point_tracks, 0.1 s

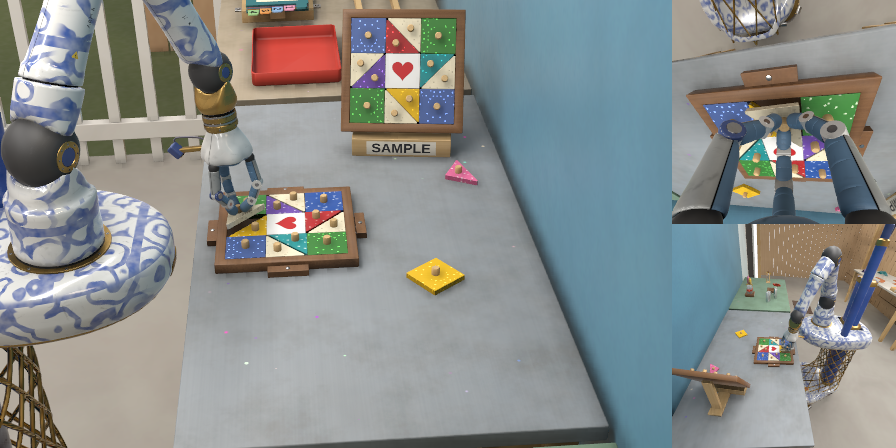R -177 -34 1827, 14 89 43, 57 -43 70, 8, tips 0 -12 146, 11 6 146, -11 6 146. Base. Camera 991, -2 -85 -53
0: (223.8, 142.0, 1.775)
1: (231.1, 207.3, 1.817)
2: (241.1, 200.8, 1.837)
3: (0.000, -0.012, 0.146)
4: (0.011, 0.006, 0.146)
5: (-0.011, 0.006, 0.146)
base: (0.000, 0.000, 0.000)

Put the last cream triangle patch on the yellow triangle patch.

0: (225.1, 143.2, 1.775)
1: (232.5, 207.3, 1.822)
2: (239.6, 202.7, 1.836)
3: (0.000, 0.002, 0.139)
4: (-0.008, -0.005, 0.135)
5: (0.006, -0.004, 0.135)
